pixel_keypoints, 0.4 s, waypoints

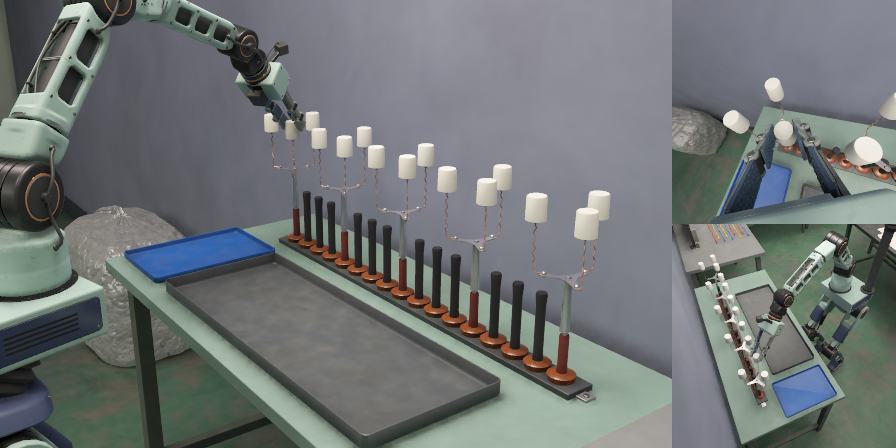R -104 -237 1869, 35 47 81, 88 14 -45, 31. Base. Camera 696, -2 -95 -32

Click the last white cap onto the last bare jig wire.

R433300501442345502467348499 B500500500
